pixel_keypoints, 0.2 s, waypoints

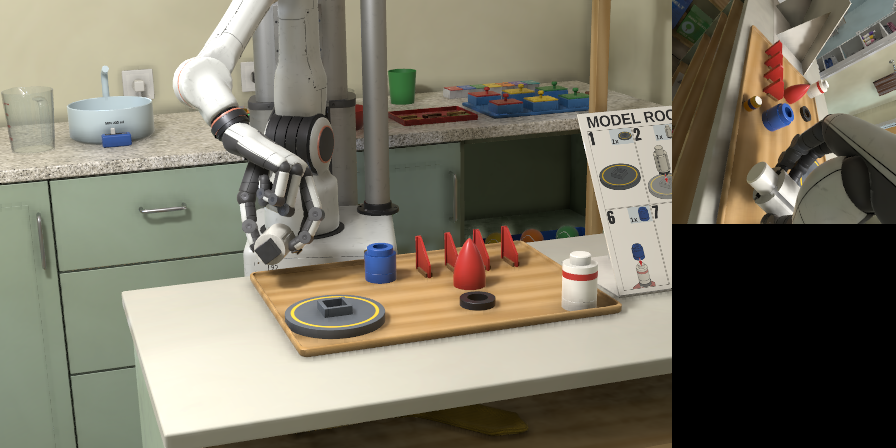R -98 27 1813, -4 100 -7, 97 2 -23, 45, tips 22 33 176, 33 98 178, 9 100 178, -14 58 83, -30 58 75. Base. Camera 602, -3 -96 -28

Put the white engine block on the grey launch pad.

R443416500425523499455525501t502524494i498486497m500488496r500501497l500500499 B500500500
